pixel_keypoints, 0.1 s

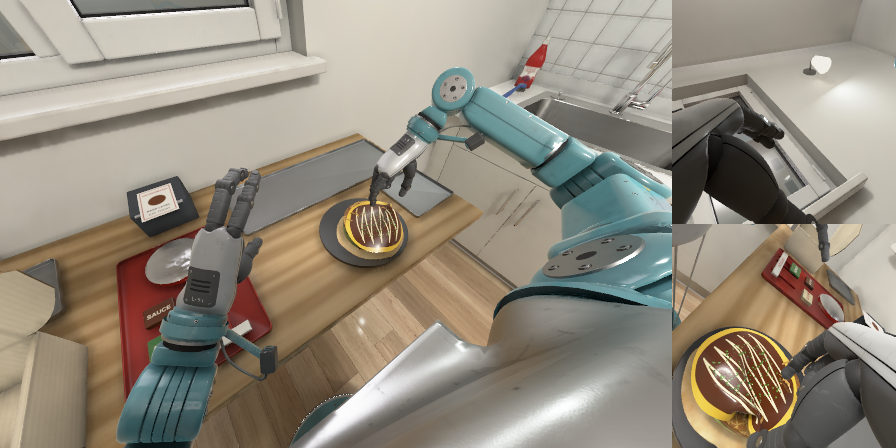R 119 -62 512, 0 66 75, -91 31 -27, 42, tips 15 8 124, 15 86 125, 6 44 74. L -120 -14 325, 10 -60 79, -14 78 61, 96, tips 15 12 123, 21 -106 124, 4 -106 125. Base. Head -34 49. Camera 444, 0 -66 -75

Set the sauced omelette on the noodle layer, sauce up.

R567350409566428427541439425t500500500i500501500m499500500 L371583500 B500500500
